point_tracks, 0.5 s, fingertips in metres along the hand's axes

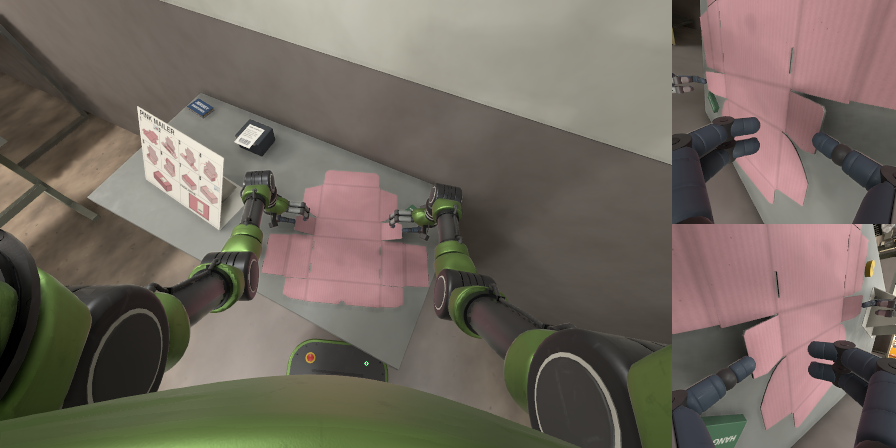R 214 11 1023, -68 28 68, -72 -37 -58, 51, tips 0 -37 130, 12 31 130, -12 31 130. L -124 -16 1036, 68 39 62, -73 26 64, 51, tips 0 37 131, 12 -31 130, -12 -31 130. Base. Camera 970, 0 -46 -89
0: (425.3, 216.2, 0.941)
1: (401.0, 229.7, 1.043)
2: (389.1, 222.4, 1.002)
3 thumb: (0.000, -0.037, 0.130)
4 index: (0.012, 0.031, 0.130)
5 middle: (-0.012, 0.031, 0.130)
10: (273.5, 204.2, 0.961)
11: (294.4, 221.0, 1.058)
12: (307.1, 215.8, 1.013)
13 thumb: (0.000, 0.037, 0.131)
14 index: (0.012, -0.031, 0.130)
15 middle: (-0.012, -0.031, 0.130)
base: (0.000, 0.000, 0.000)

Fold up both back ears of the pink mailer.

0: (415.1, 212.5, 0.921)
1: (387.8, 225.1, 1.015)
2: (378.1, 217.7, 0.974)
3 thumb: (0.000, -0.029, 0.129)
10: (283.6, 202.2, 0.939)
11: (307.7, 218.7, 1.026)
12: (318.3, 213.0, 0.982)
13 thumb: (0.000, 0.029, 0.130)
